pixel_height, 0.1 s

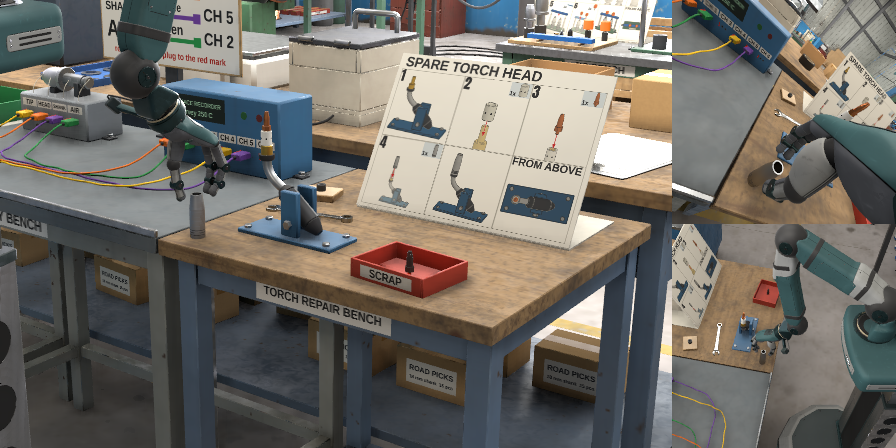R -230 500 1763, 0 100 0, 76 0 65, 42, tips 15 19 125, 24 75 126, 6 75 125. Base. Camera 582, 0 30 95, 100 -1 0

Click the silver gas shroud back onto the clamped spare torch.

R195205053500500500501m500500500 B500500500
